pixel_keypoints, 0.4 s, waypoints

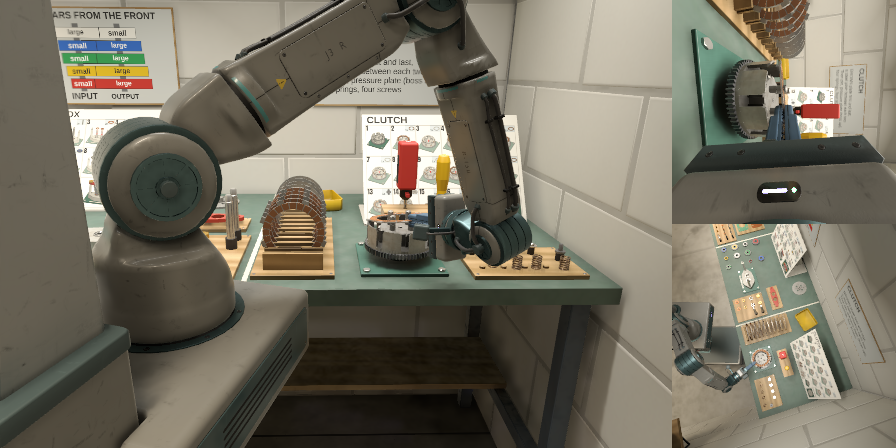R 153 -6 902, -41 -11 91, -6 -99 -15, 2. Base. Camera 1155, 1 -95 -31

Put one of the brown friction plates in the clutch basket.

R618511504578505503578492504
